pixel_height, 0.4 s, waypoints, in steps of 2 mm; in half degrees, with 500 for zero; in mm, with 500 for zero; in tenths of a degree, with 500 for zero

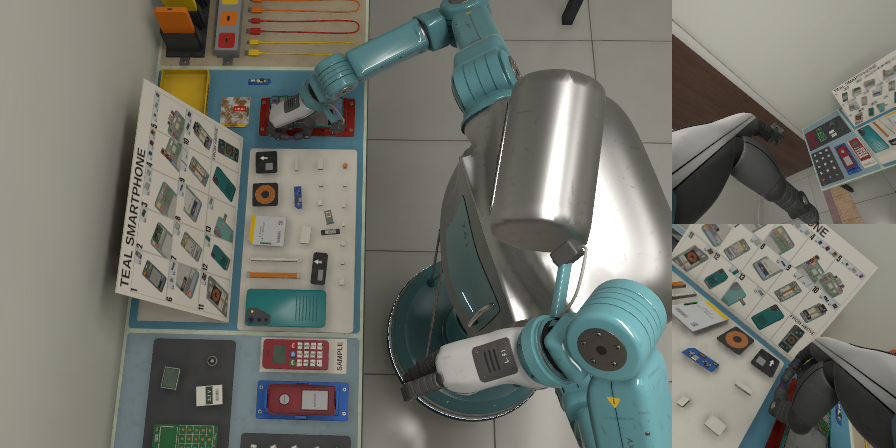R -148 1417 668, 0 99 -12, -100 0 -1, 2, tips 18 34 106, 18 57 108, 7 44 64. L 111 813 99, 0 100 0, 97 0 24, 96, tips 15 12 123, 21 -106 124, 4 -106 125. Base. Camera 2296, -3 95 32, 100 4 0

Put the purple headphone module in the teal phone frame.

R277107435501504500498t500504498i500497498m500500500 L462369742
